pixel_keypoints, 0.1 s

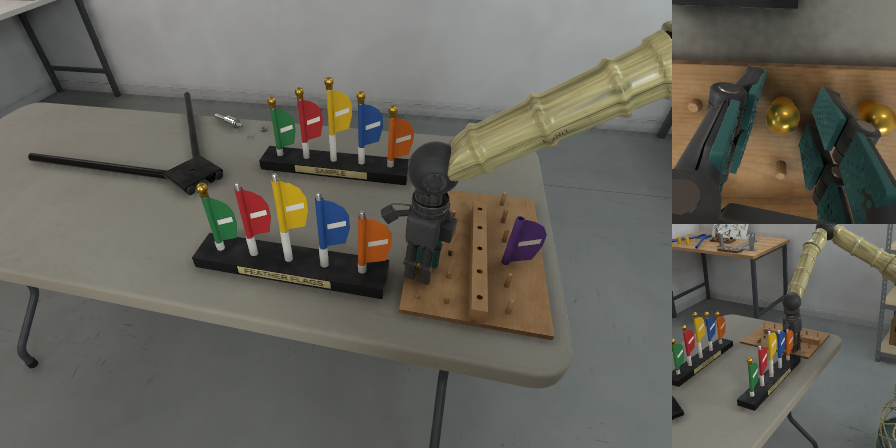R 172 82 828, 5 75 66, 49 -60 63, 38. Camera 1394, -5 -75 -66

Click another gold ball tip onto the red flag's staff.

R590492499582564514586555485
